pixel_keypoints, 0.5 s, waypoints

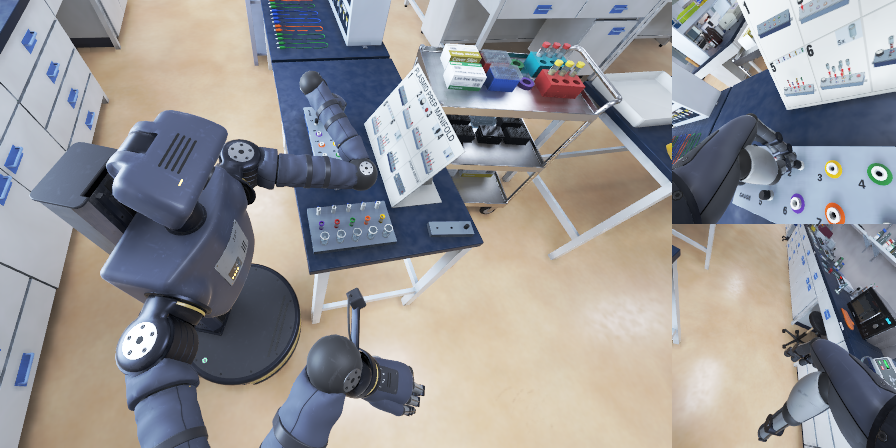R 85 291 571, -9 50 86, 98 20 -1, 96, tips 15 -12 123, 21 106 124, 4 106 125, -13 107 122, -28 104 102. L -6 -369 1106, -10 50 86, -71 57 -41, 0, tips 15 -44 123, 24 -49 125, 7 -49 125, -10 -40 64, -21 -39 57. Base. Camera 1663, 9 -50 -86

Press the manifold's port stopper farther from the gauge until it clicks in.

R560719500 L500318520t500497499i499505498m499503500r500499496l501500497
